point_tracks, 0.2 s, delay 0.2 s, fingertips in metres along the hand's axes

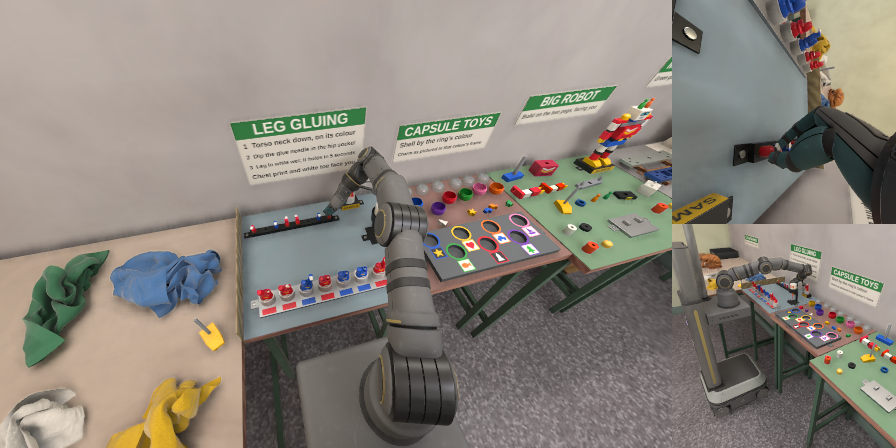R -20 -41 841, -38 39 84, -57 61 -55, 1, tips 13 31 105, 13 52 105, 6 36 62. Base. Head -15 48. Camera 1442, 0 -67 -74
0: (343.8, 193.2, 0.741)
1: (330.8, 209.0, 0.847)
2: (327.2, 212.6, 0.836)
3 thumb: (0.013, 0.031, 0.105)
4 index: (0.013, 0.052, 0.105)
5 middle: (0.006, 0.036, 0.062)
base: (0.000, 0.000, 0.000)
head: (-0.264, 0.839)

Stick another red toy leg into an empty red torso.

0: (344.2, 189.9, 0.732)
1: (330.9, 206.3, 0.838)
2: (327.4, 209.9, 0.826)
3 thumb: (0.014, 0.036, 0.104)
4 index: (0.014, 0.048, 0.104)
5 middle: (0.006, 0.036, 0.058)
